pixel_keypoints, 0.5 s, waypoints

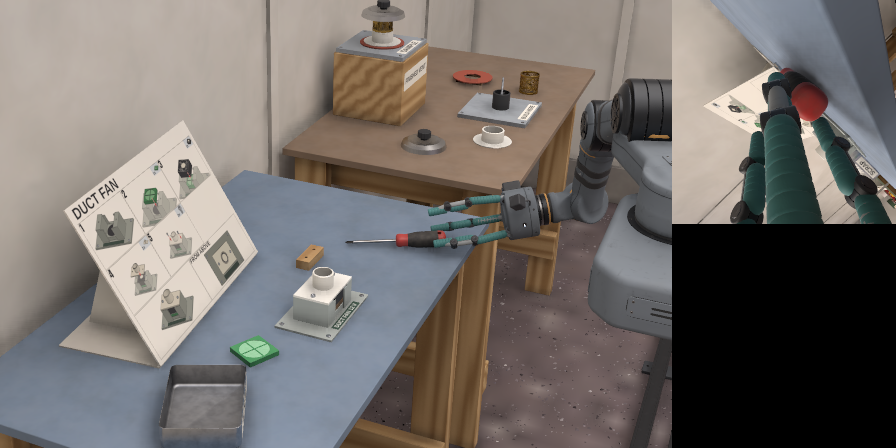R 205 8 2045, -98 17 8, 19 88 45, 58. Base. Camera 1792, 2 -89 -45

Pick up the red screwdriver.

R657500504597490504602540504 B500500500
